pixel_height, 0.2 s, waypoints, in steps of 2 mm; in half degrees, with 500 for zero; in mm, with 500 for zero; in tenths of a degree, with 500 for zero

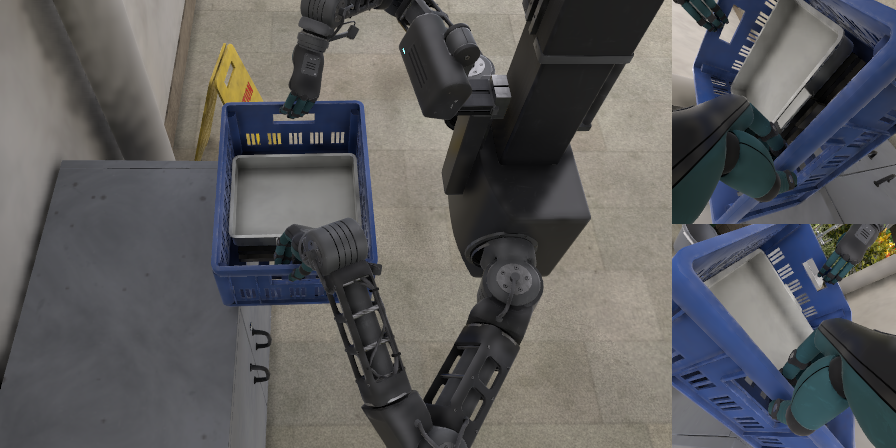R -61 998 878, -39 92 -1, 3 0 -100, 4, tips 16 35 123, 21 54 125, 5 55 125, -12 55 122. L -50 995 488, -38 89 -24, 12 -21 -97, 5, tips 15 -41 124, 21 -61 125, 4 -61 125, -13 -60 121. Base. Camera 2097, 2 86 51, 100 -3 0

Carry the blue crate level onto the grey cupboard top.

R293107551500500500496t502523490i498483492m500490495r501495498 L292270553500500501495t501476489i499518493m501509496r501505499 B501508483
